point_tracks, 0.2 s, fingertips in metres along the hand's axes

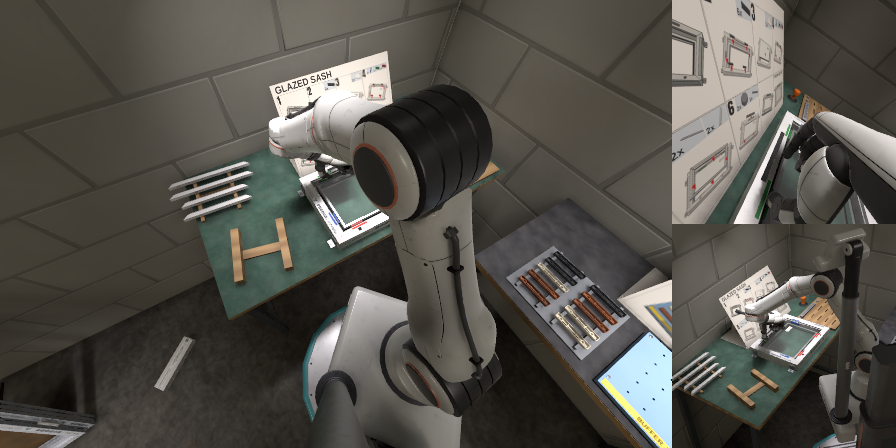R 4 -185 837, 4 38 92, 87 -47 16, 39, tips 20 26 171, 21 110 173, 9 62 105, -14 57 94, -31 55 85. Base. Camera 698, 0 -48 -87
0: (334.5, 145.7, 0.726)
1: (328.5, 173.0, 0.833)
2: (343.5, 165.4, 0.842)
3 thumb: (0.020, 0.026, 0.171)
4 index: (0.021, 0.110, 0.173)
5 middle: (0.009, 0.062, 0.105)
6 ring: (-0.014, 0.057, 0.094)
7 little: (-0.031, 0.055, 0.085)
base: (0.000, 0.000, 0.000)

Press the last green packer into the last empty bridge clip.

0: (334.5, 144.9, 0.723)
1: (328.6, 172.4, 0.829)
2: (343.6, 164.7, 0.838)
3 thumb: (0.023, 0.026, 0.173)
4 index: (0.021, 0.112, 0.176)
5 middle: (0.009, 0.061, 0.105)
7 little: (-0.030, 0.055, 0.084)
